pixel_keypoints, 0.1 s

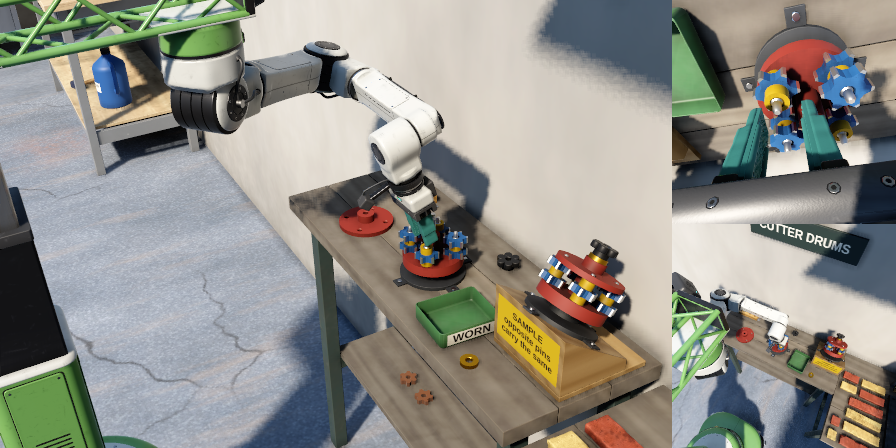R 178 18 1615, 32 74 59, -43 -44 79, 33. Base. Camera 990, -7 -85 -52

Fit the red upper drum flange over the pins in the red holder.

R563415514586498508568473518 B500500500
